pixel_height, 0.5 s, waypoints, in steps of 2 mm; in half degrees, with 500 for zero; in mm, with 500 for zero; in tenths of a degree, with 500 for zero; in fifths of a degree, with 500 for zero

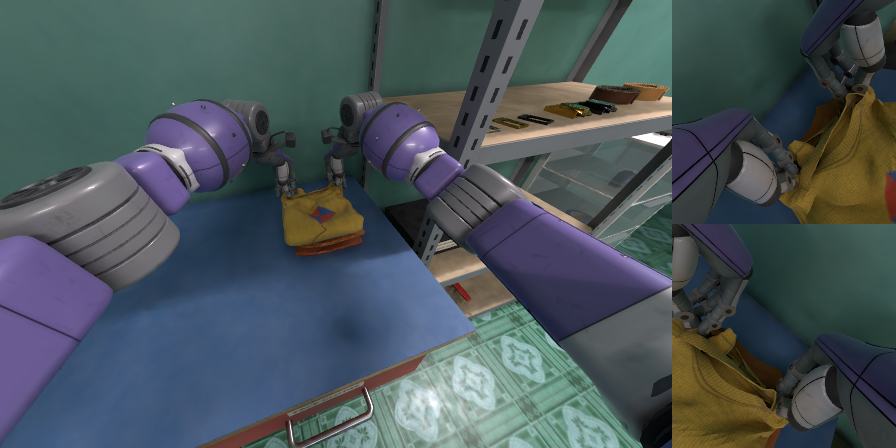R 2 338 542, 6 99 -16, -46 17 87, 0, tips 16 46 122, 22 55 126, 4 54 125, -13 49 122. L -130 336 504, 6 98 -16, -11 -16 -98, 0, tips 18 -47 122, 25 -57 126, 3 -54 125, -13 -50 122. Base. Head -14 41. Camera 1192, 0 66 75, 100 0 0

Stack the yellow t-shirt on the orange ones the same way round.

R335186427504500502515t500484503i499505500m500507501r500512500 L287193427504500502515t497516503i496496499m501493501r500489500 B500500500 E500500
